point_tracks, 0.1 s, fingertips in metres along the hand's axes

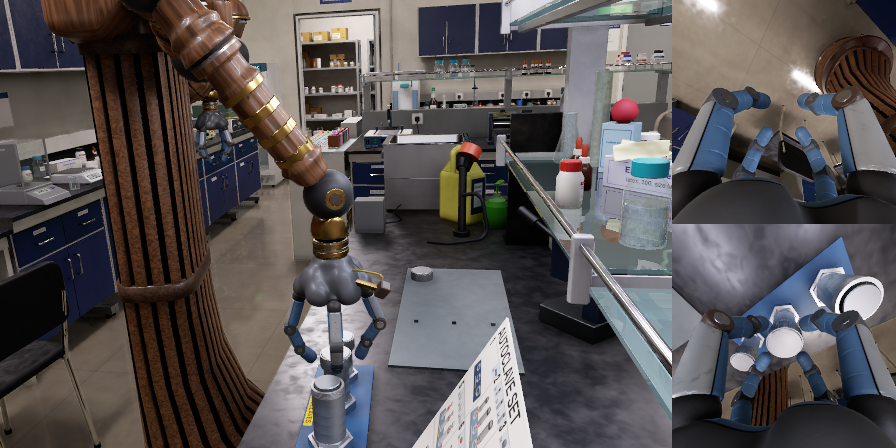R -1 223 977, 4 96 27, -100 5 -3, 65, tips 0 -43 179, 43 0 178, 0 43 179, -43 0 178. L -469 -260 2161, 4 96 28, 92 7 -38, 60, tips 0 40 179, 39 0 178, 0 -39 178, -39 0 178. Base. Camera 606, -4 -96 -27
0: (331.7, 286.7, 0.945)
1: (358.9, 348.8, 0.979)
2: (310.3, 351.7, 0.976)
3 thumb: (0.000, -0.043, 0.179)
4 index: (0.043, 0.000, 0.178)
5 middle: (0.000, 0.043, 0.179)
6 ring: (-0.043, 0.000, 0.178)
10: (211.1, 124.8, 2.128)
11: (222.9, 156.3, 2.146)
12: (205.7, 155.8, 2.176)
13 thumb: (0.000, 0.040, 0.179)
14 index: (0.039, 0.000, 0.178)
15 middle: (0.000, -0.039, 0.178)
16 ring: (-0.039, 0.000, 0.178)
base: (0.000, 0.000, 0.000)

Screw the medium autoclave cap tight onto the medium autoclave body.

0: (332.0, 286.7, 0.944)
1: (357.2, 349.2, 0.977)
2: (312.8, 351.3, 0.977)
3 thumb: (0.000, -0.038, 0.179)
4 index: (0.039, 0.000, 0.178)
5 middle: (0.000, 0.039, 0.179)
6 ring: (-0.039, 0.000, 0.178)
10: (211.1, 124.9, 2.128)
11: (222.9, 156.3, 2.146)
12: (205.7, 155.8, 2.176)
13 thumb: (0.000, 0.040, 0.178)
14 index: (0.040, 0.000, 0.179)
15 middle: (0.000, -0.040, 0.179)
16 ring: (-0.040, 0.000, 0.179)
